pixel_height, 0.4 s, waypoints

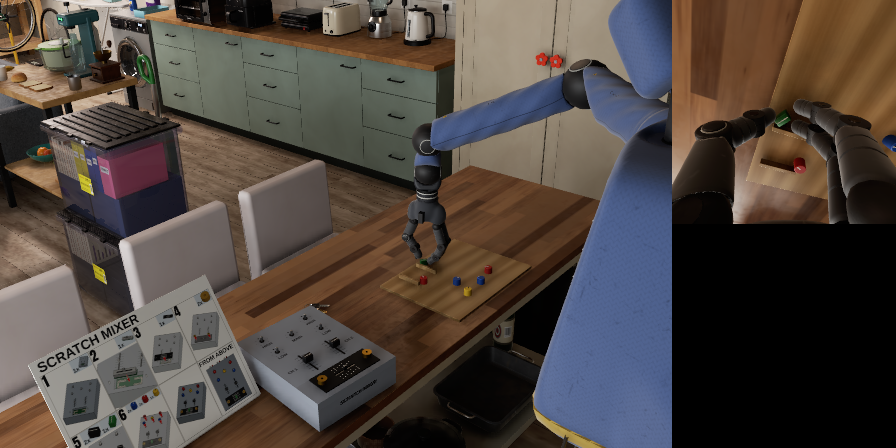R 214 1047 1870, -2 100 0, 89 1 -46, 21, tips 0 -22 176, 15 22 178, -15 21 178. Base. Camera 1087, -2 45 89, 100 5 0

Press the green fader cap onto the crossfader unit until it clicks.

R424255032500500500501t500501499i500500500m500500500 B500500500
